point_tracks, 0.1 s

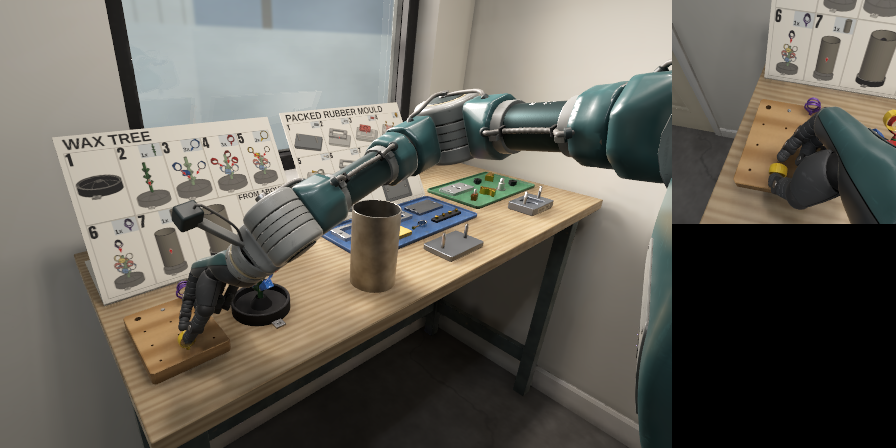R -207 144 547, -42 91 7, -51 -30 81, 6, tips 15 31 124, 15 62 125, 7 44 74, -10 41 66, -21 39 60. Camera 414, 2 -91 -41
0: (220.7, 249.0, 0.539)
1: (188.4, 331.6, 0.537)
2: (184.6, 322.0, 0.558)
3: (0.015, 0.031, 0.124)
4: (0.015, 0.062, 0.125)
5: (0.007, 0.044, 0.074)
6: (-0.010, 0.041, 0.066)
7: (-0.021, 0.039, 0.060)

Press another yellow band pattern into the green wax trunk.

0: (221.9, 255.9, 0.544)
1: (189.6, 337.9, 0.541)
2: (185.8, 328.0, 0.563)
3: (0.015, 0.032, 0.124)
4: (0.016, 0.062, 0.125)
